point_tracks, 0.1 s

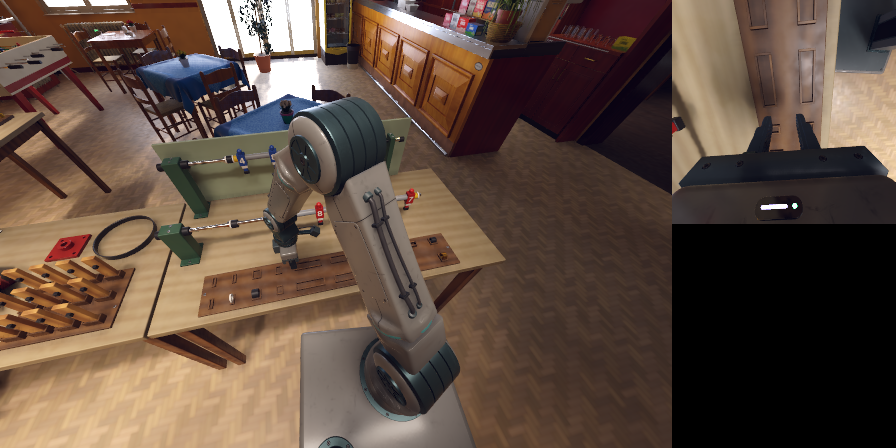R -146 123 758, 0 65 76, 22 74 -63, 34. Base. Camera 765, 0 -65 -76
0: (286.0, 238.2, 0.667)
1: (291.3, 252.8, 0.775)
2: (292.7, 266.3, 0.741)
base: (0.000, 0.000, 0.000)

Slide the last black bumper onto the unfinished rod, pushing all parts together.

0: (270.4, 248.7, 0.661)
1: (277.9, 261.9, 0.769)
2: (278.8, 275.9, 0.735)
